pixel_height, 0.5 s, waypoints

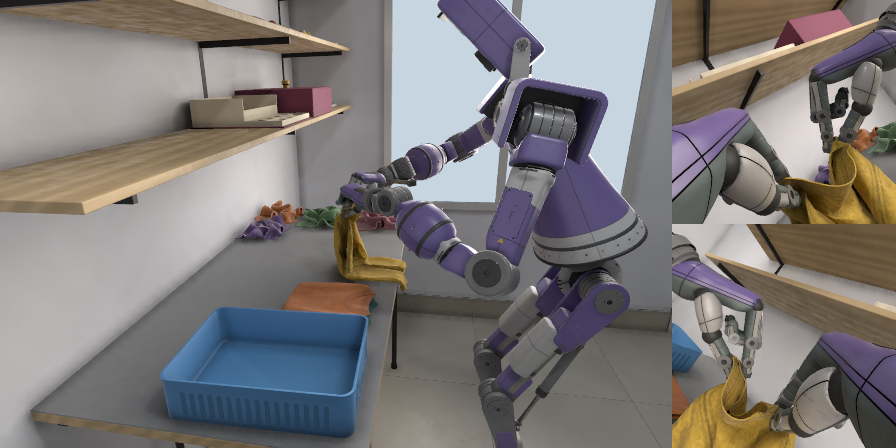R 34 363 1270, -58 74 -34, -65 -67 -37, 0, tips 14 39 126, 17 52 126, 6 45 63, -10 43 56. L 14 362 1191, -42 74 52, 47 67 -57, 0, tips 15 -37 126, 17 -53 126, 6 -45 62, -10 -43 55. Base. Camera 569, -1 32 95, 100 3 0

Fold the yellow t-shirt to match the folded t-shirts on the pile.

R355207190499507503500t503524490i503478490m500500500r500499501 L350216190502496502500t502476490i504523489m500500500r500500500 B501500500
